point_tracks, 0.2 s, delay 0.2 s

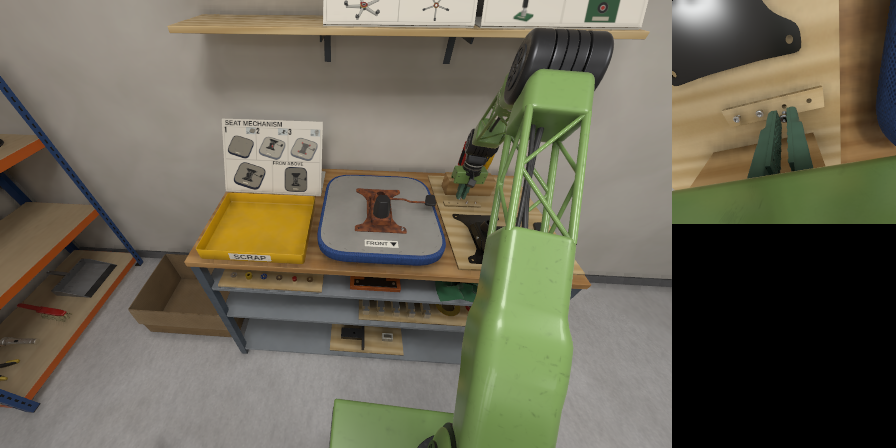R 500 -102 1110, -1 73 69, -100 -4 3, 10. Base. Camera 1534, 0 -72 -69
0: (468.9, 172.4, 1.027)
1: (462.4, 197.8, 1.109)
2: (455.0, 197.6, 1.110)
base: (0.000, 0.000, 0.000)

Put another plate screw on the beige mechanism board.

0: (468.6, 173.4, 1.030)
1: (461.1, 198.6, 1.112)
2: (456.1, 198.4, 1.113)
